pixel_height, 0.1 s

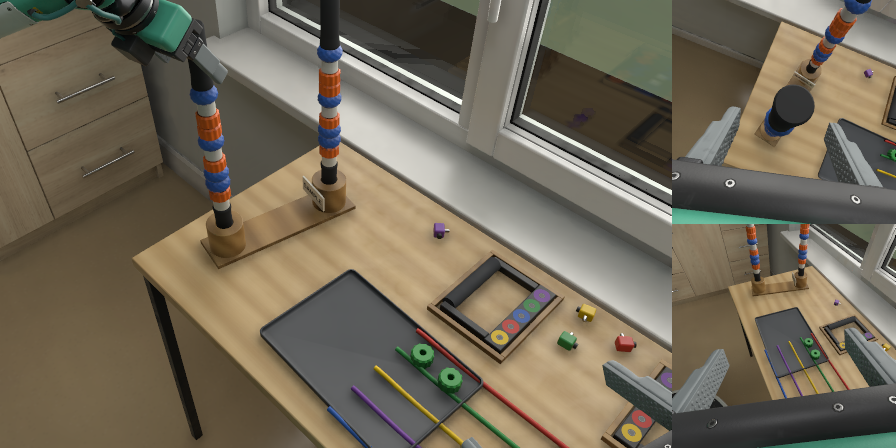R 157 424 228, -32 44 84, 89 -16 43, 110. L -181 453 737, 32 83 46, 83 -1 -55, 80. Base. Camera 817, 1 71 70, 100 -1 0

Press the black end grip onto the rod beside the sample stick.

R550418393 L167062381500500500500
